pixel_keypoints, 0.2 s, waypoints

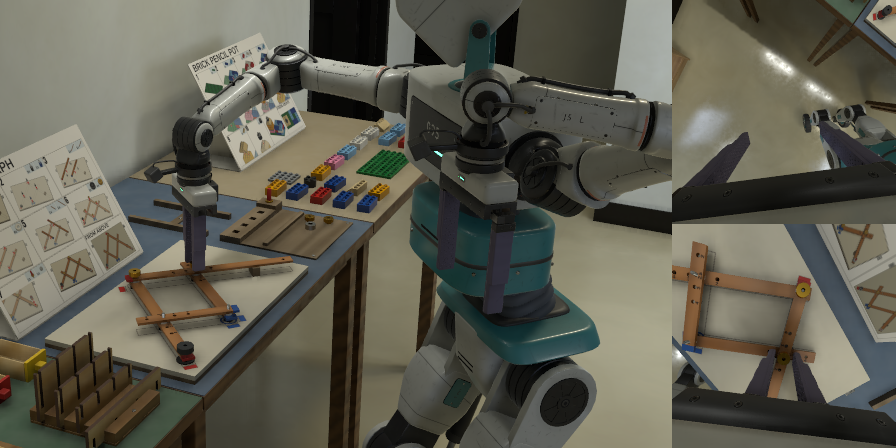R -277 71 2072, -4 92 39, -45 -36 82, 32. L 180 78 1431, -4 92 39, -35 -38 86, 128. Base. Camera 942, 4 -92 -39

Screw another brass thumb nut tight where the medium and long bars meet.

R358468500369558504350547496 L638461500
